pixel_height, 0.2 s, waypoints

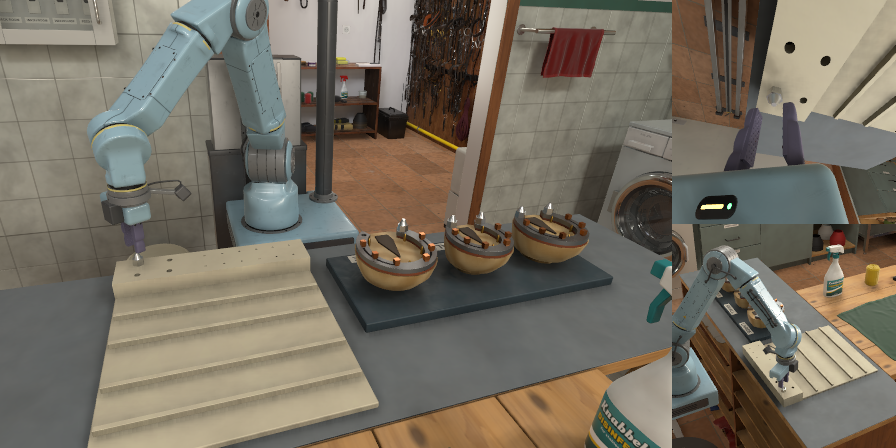R -349 400 712, -1 100 0, 75 1 -66, 26. Base. Camera 486, 1 44 90, 100 -3 0

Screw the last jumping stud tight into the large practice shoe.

R139251070500501500500 B500500500
